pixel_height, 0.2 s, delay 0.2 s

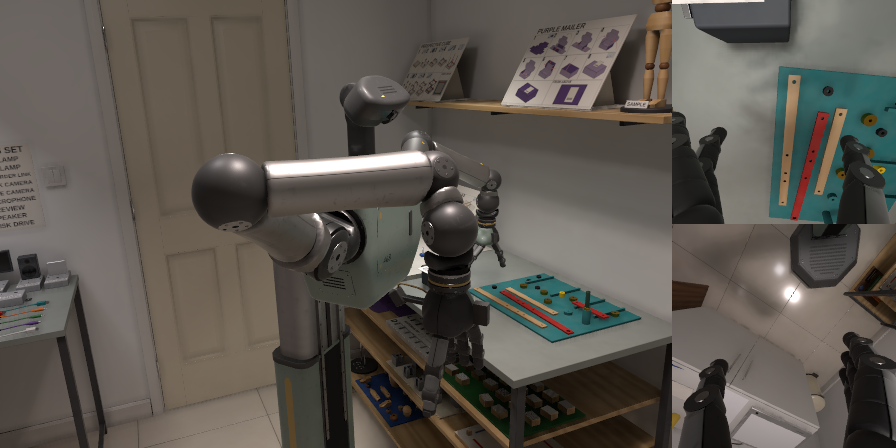R 144 450 717, -1 100 0, 52 1 85, 126, tips 0 -75 145, 23 74 147, 0 74 147, -23 74 147. L 483 679 1776, -2 100 0, 93 2 36, 126, tips 0 76 145, 23 -103 129, 0 -74 146, -23 -102 129. Base. Camera 800, -1 27 96, 100 5 0

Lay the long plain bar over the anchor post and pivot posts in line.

R447377351500500500500 L484266120500492500500t500497500i500500500m500503500r500501500 B500500500
